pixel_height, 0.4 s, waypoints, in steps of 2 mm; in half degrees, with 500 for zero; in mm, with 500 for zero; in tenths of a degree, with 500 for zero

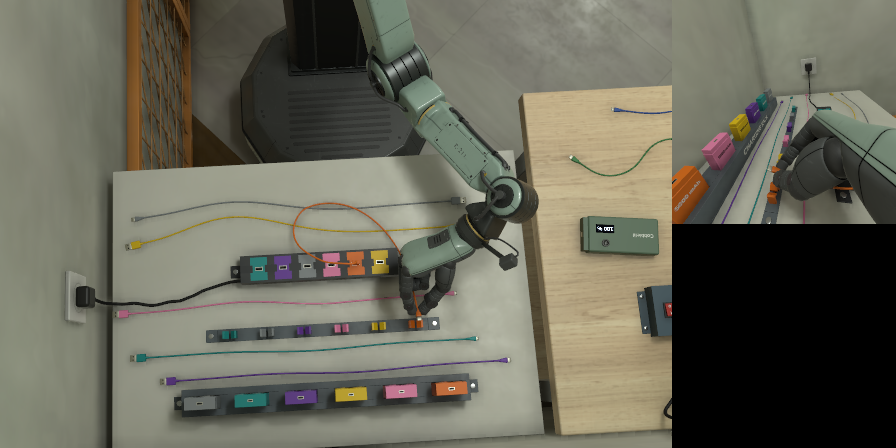R 154 1344 119, -9 72 -69, -100 -6 7, 0, tips 19 47 148, 22 66 150, 8 54 76, -14 52 68. Base. Camera 2269, 0 98 20, 100 0 0

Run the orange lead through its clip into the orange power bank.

R419329451500499498500t502515494i503485494m500500500r500499500 B500500500
